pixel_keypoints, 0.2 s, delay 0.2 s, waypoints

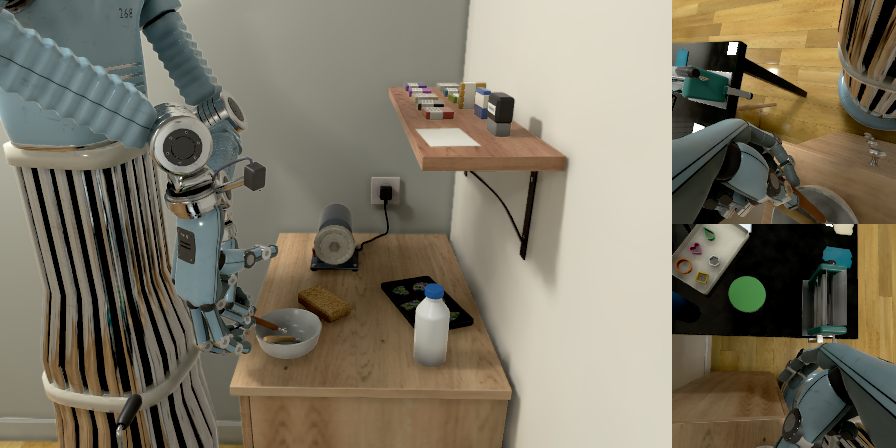R -113 100 710, 55 21 81, -31 95 -3, 108, tips 16 23 127, 26 156 127, 7 155 128, -9 63 71, -21 61 63. L -165 170 961, 59 43 68, 28 -90 33, 3, tips 16 -77 127, 26 -98 127, 7 -95 127, -10 -64 60, -21 -62 53. Camera 616, -1 -93 -38

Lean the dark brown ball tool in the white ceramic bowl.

R348594502432541502402675501t500500500i500500500m500499500r500500500l500499499 L363612509414638506411652508t500497499i499504499m500501500r500500500l501500500
